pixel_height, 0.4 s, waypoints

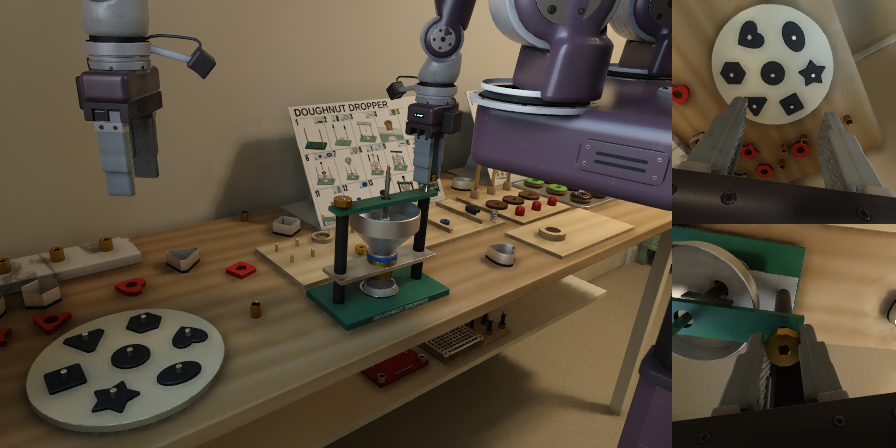R 168 258 867, 0 100 0, 61 0 79, 27. L -233 190 587, 0 100 0, -6 0 -100, 60. Base. Camera 480, 1 38 92, 100 -3 0

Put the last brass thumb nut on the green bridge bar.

R426177214500500500495 L133175290 B500500500
